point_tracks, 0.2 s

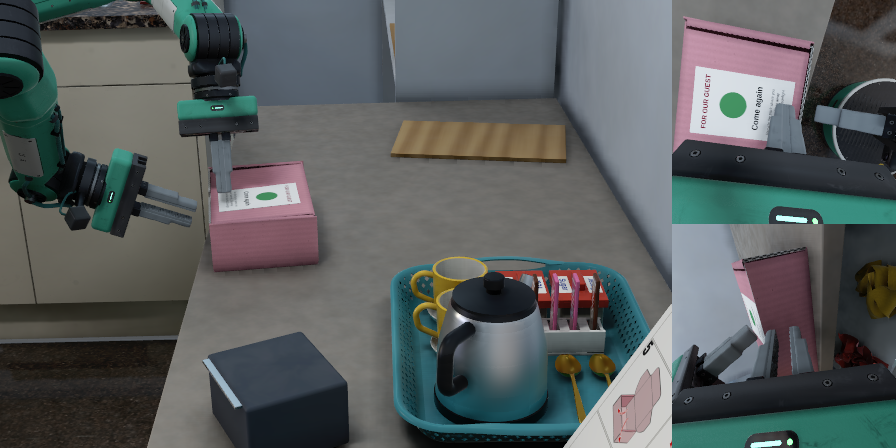R -214 -17 1536, 93 28 24, -35 87 34, 14. L -159 -56 1534, 8 100 0, -99 8 -8, 0. Base. Camera 1460, -3 -91 -41
0: (101.9, 186.7, 1.508)
1: (188.4, 200.6, 1.530)
2: (181.1, 221.6, 1.542)
10: (216.0, 99.3, 1.533)
11: (215.8, 184.2, 1.533)
12: (229.9, 183.1, 1.535)
base: (0.000, 0.000, 0.000)

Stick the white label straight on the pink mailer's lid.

0: (82.9, 174.7, 1.492)
1: (170.9, 188.9, 1.514)
2: (161.5, 214.2, 1.528)
10: (210.6, 79.3, 1.529)
11: (207.1, 164.5, 1.528)
12: (227.0, 163.1, 1.530)
